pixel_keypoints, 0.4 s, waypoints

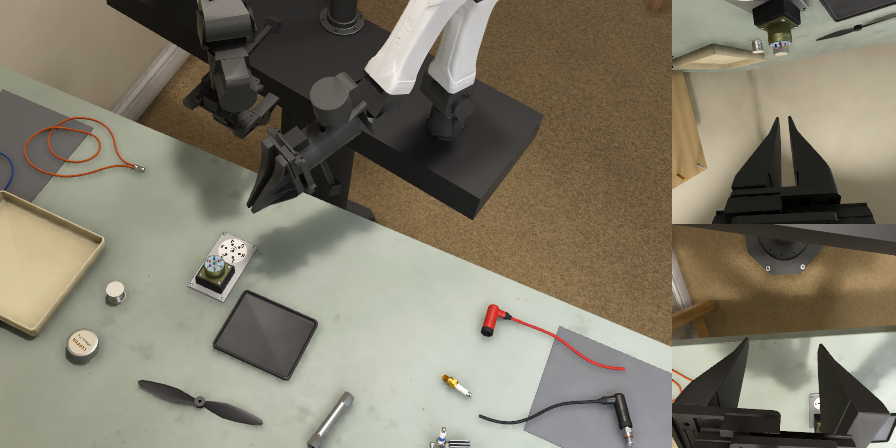R -152 -200 1474, -4 53 84, 83 49 -27, 75. L -125 -30 1315, -79 59 -15, 59 68 -43, 10. Camera 1225, 8 -56 -82

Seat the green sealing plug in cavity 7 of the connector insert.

done
